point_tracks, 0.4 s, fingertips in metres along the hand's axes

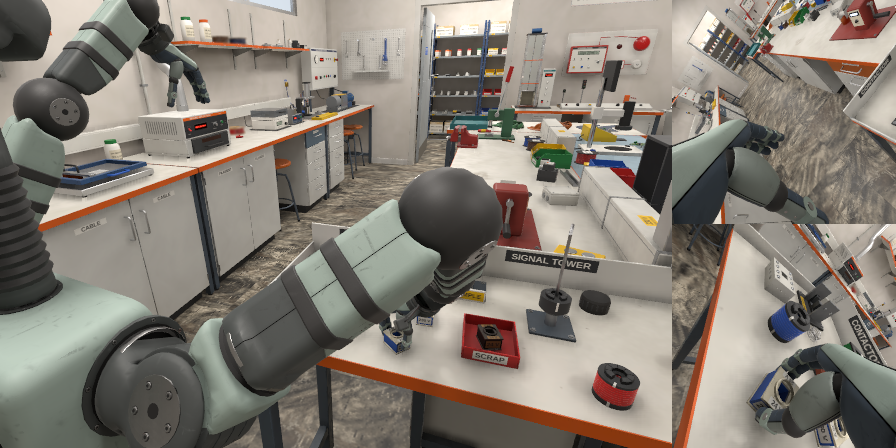R 119 226 747, 2 92 39, -49 -33 81, 40, tips 13 14 104, 20 67 105, 5 67 105, -8 34 53. L -320 -270 819, 3 92 39, -43 36 -83, 81, tips 13 10 103, 18 -89 104, 3 -89 105, -11 -90 102. Base. Camera 521, -3 -92 -39
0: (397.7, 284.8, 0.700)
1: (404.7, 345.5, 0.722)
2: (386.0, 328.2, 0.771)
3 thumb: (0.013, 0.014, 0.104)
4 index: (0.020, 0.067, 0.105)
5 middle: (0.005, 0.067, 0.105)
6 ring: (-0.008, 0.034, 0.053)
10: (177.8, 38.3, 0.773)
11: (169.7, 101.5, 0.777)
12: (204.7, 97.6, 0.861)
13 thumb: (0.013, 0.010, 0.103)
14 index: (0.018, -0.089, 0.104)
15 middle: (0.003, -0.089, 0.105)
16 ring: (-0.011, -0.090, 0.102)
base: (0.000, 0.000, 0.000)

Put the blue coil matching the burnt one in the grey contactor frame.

0: (398.2, 266.7, 0.685)
1: (402.7, 327.0, 0.713)
2: (388.5, 314.7, 0.749)
3 thumb: (0.014, 0.027, 0.102)
4 index: (0.020, 0.059, 0.105)
5 middle: (0.005, 0.059, 0.104)
6 ring: (-0.008, 0.034, 0.051)
10: (177.8, 38.3, 0.773)
11: (169.8, 101.6, 0.778)
12: (204.8, 97.6, 0.861)
